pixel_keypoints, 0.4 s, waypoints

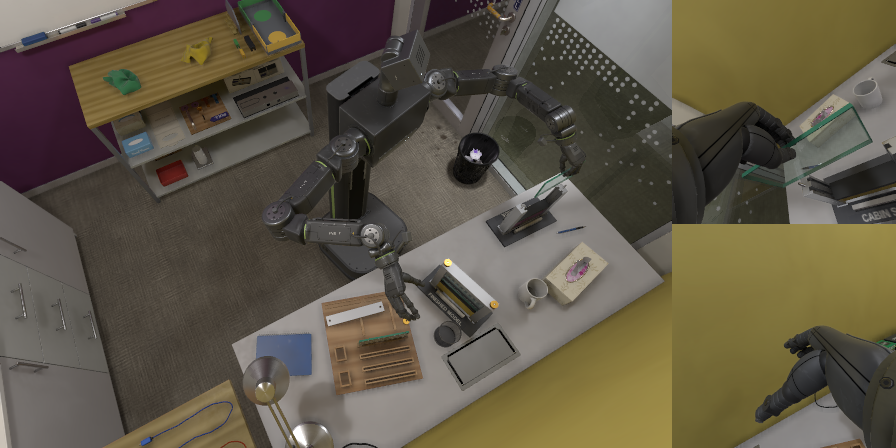R 215 196 1004, 76 58 29, -30 71 -63, 81, tips 13 -10 103, 18 89 104, 3 90 105, -11 90 102, -24 88 86. L 811 -184 1369, 15 53 83, -58 -64 51, 1, tips 12 -32 104, 21 -44 105, 7 -46 105, -8 -36 47, -18 -35 43. Base. Camera 2291, -2 -43 -90

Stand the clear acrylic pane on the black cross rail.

R548574500584588500578636500 L731401518717432517719435521t504480492i497509496m498508496r500501500l500500500 B500500500
